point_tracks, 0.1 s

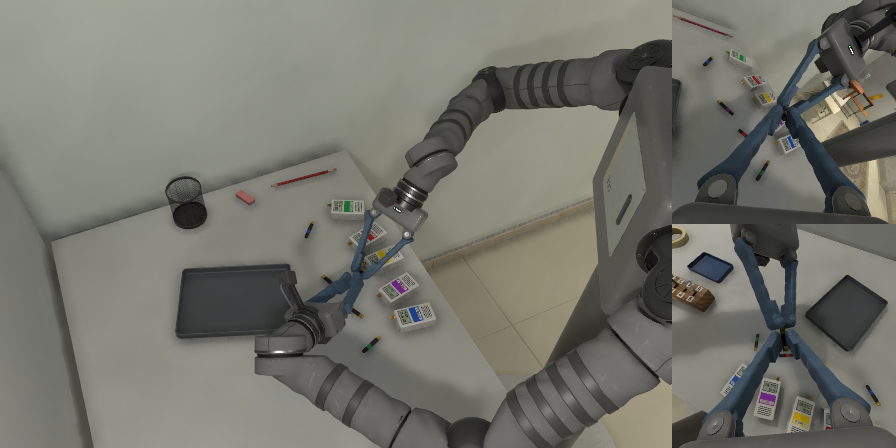R 51 89 1256, -51 84 19, -80 -55 24, 6. L 31 111 1237, 49 -41 77, 82 -8 -56, 6. Camera 1170, 0 -65 -76
0: (393.8, 217.3, 1.233)
1: (366.8, 272.5, 1.253)
2: (355.8, 264.9, 1.259)
10: (319.5, 312.7, 1.144)
11: (356.6, 280.5, 1.229)
12: (345.3, 280.9, 1.244)

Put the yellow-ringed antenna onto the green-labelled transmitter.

0: (393.7, 217.3, 1.233)
1: (374.8, 278.2, 1.249)
2: (347.7, 259.3, 1.264)
10: (319.3, 313.0, 1.144)
11: (355.1, 280.7, 1.231)
12: (346.4, 281.0, 1.242)
